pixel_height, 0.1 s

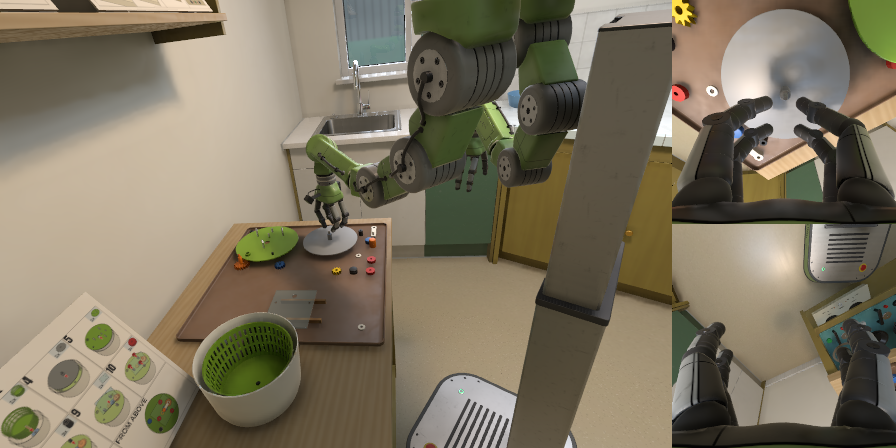R 399 510 1118, 0 100 0, -62 0 -78, 126, tips 18 -74 147, 18 74 147, -18 74 147, -18 -74 147. L -78 572 1014, 1 100 0, -68 0 74, 25, tips 18 20 146, 18 -21 146, -18 -21 147, -18 21 147. Base. Camera 647, -6 49 87, 99 12 0

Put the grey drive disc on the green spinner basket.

R471178137500500500500 L332225070500500500501t500500500i500500500m500499500r500501500 B500500500
